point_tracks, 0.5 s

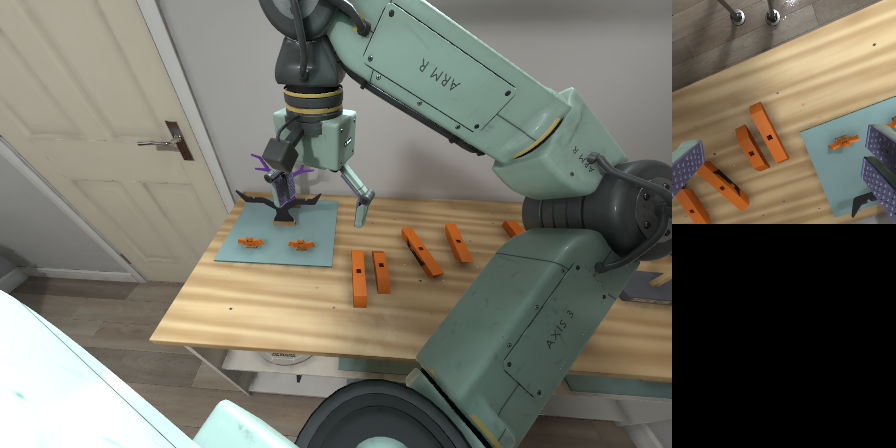R -24 -20 355, 0 73 68, -90 -30 32, 120. Base. Head 26 43. Camera 550, 0 -73 -68
0: (315.2, 134.8, 0.273)
1: (361.0, 223.9, 0.332)
2: (283.4, 198.7, 0.377)
base: (0.000, 0.000, 0.000)
head: (0.458, 0.751)

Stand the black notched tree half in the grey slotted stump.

0: (315.5, 134.8, 0.273)
1: (361.2, 223.9, 0.332)
2: (283.6, 198.7, 0.377)
base: (-0.006, 0.074, -0.036)
